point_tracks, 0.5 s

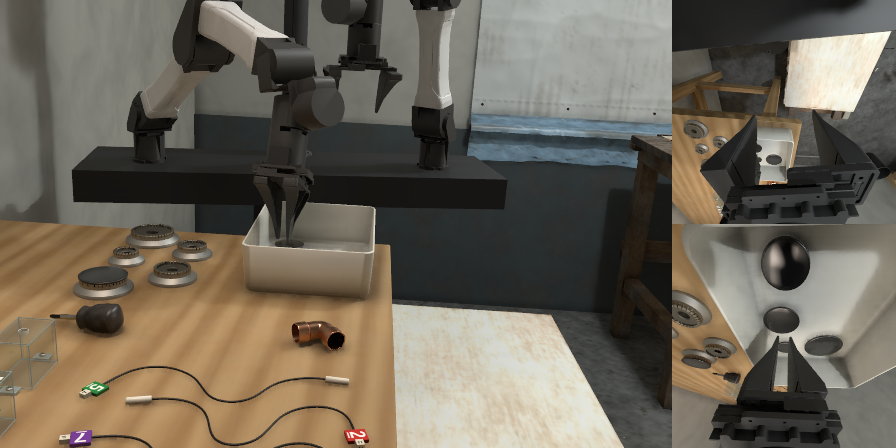R -79 12 1101, -11 99 -10, 98 10 -15, 13. L 36 -216 1328, -6 96 27, 99 2 14, 75. Camera 384, 5 -96 -29
0: (292.2, 153.3, 1.113)
1: (272.2, 229.8, 1.104)
2: (293.5, 232.0, 1.099)
10: (359.1, 37.0, 1.296)
11: (380.2, 105.9, 1.334)
12: (328.8, 103.5, 1.321)

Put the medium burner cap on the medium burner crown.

0: (293.0, 161.1, 1.113)
1: (274.1, 238.1, 1.105)
2: (295.5, 240.0, 1.100)
10: (359.1, 37.0, 1.296)
11: (380.1, 105.9, 1.334)
12: (328.8, 103.5, 1.321)
